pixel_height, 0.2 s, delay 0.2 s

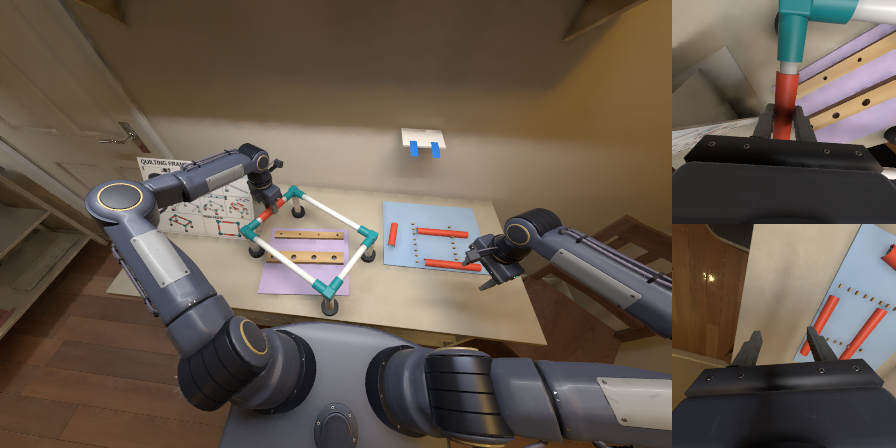R 388 589 253, 0 100 -1, -31 1 95, 65. L -237 630 529, 0 100 1, 80 1 -60, 27. Base. Camera 780, 0 81 59, 100 0 0

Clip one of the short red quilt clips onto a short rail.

R474273191500500500500 L270207152500500499473 B500500500
